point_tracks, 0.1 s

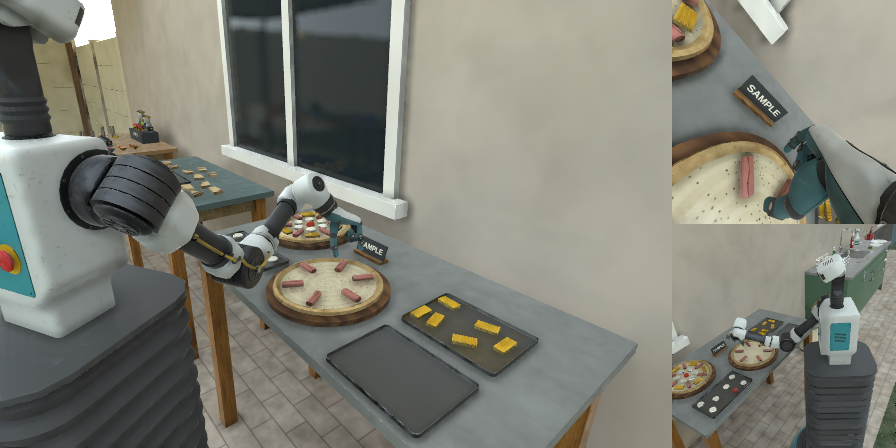R 37 74 1179, 13 98 14, 86 -18 48, 47, tips 15 4 124, 15 89 125, 7 44 74, -10 40 66, -22 39 59. Base. Camera 585, 0 -93 -36
0: (342.3, 208.0, 1.163)
1: (337.9, 250.7, 1.163)
2: (357.1, 245.9, 1.195)
3: (0.015, 0.004, 0.124)
4: (0.015, 0.089, 0.125)
5: (0.007, 0.044, 0.074)
6: (-0.010, 0.040, 0.066)
7: (-0.022, 0.039, 0.059)
base: (0.000, 0.000, 0.000)

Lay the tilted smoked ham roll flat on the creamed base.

0: (347.8, 211.5, 1.152)
1: (341.4, 254.6, 1.149)
2: (362.7, 251.0, 1.172)
3: (0.014, 0.005, 0.124)
5: (0.007, 0.044, 0.075)
7: (-0.021, 0.039, 0.060)
